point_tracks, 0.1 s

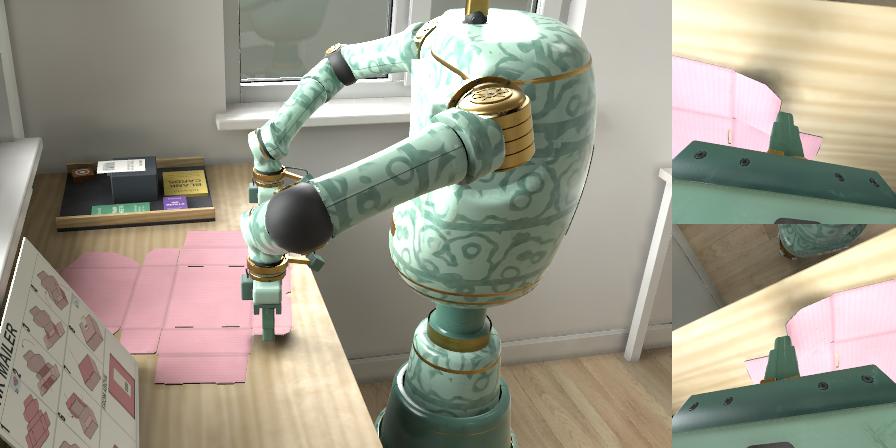R -146 17 1728, -2 89 46, 7 46 -88, 0. L -119 193 1380, -2 90 43, 7 43 -90, 0. Base. Camera 839, 4 -89 -45
0: (268.5, 181.4, 1.672)
1: (269.4, 228.6, 1.737)
2: (269.3, 232.8, 1.719)
10: (266.7, 273.0, 1.328)
11: (267.5, 335.3, 1.371)
12: (267.6, 329.0, 1.389)
base: (0.000, 0.000, 0.000)

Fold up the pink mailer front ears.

0: (268.6, 182.1, 1.670)
1: (269.5, 229.7, 1.733)
2: (269.4, 233.9, 1.715)
10: (266.8, 272.4, 1.331)
11: (267.7, 334.1, 1.376)
12: (267.9, 327.7, 1.393)
